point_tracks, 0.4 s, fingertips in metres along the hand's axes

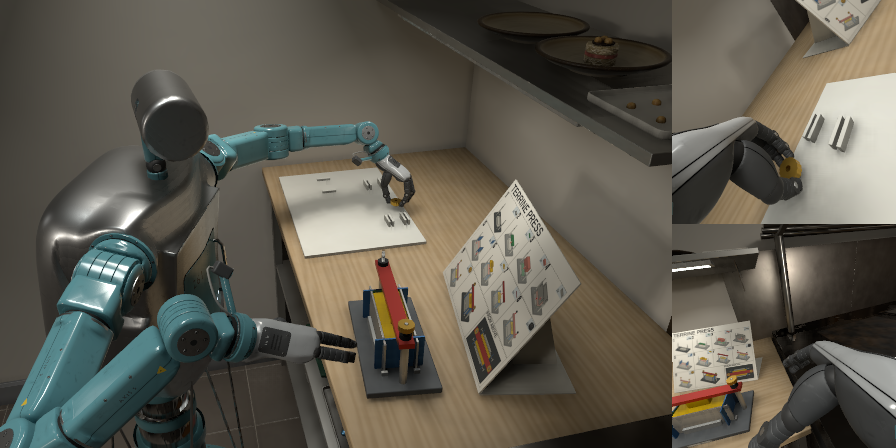R -34 178 945, 29 21 93, 93 18 -33, 96, tips 15 -12 123, 24 105 124, 6 106 125. L 179 -71 1845, 0 87 50, -96 -14 25, 25, tips 15 -26 124, 24 -66 125, 6 -66 125. Base. Camera 893, 0 -87 -50
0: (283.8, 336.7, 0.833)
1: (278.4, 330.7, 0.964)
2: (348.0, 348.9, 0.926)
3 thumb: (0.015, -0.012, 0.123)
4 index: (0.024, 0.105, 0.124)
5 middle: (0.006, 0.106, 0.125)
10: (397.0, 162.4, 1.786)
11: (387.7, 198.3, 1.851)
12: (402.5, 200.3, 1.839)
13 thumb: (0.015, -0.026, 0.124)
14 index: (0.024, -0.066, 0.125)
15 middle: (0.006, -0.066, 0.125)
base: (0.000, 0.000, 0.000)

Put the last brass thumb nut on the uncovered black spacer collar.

0: (283.6, 336.8, 0.833)
1: (278.2, 330.8, 0.964)
2: (347.9, 349.0, 0.926)
10: (396.5, 155.7, 1.696)
11: (389.4, 193.9, 1.760)
12: (399.5, 195.5, 1.751)
13 thumb: (0.016, -0.041, 0.120)
14 index: (0.023, -0.058, 0.123)
15 middle: (0.006, -0.059, 0.122)
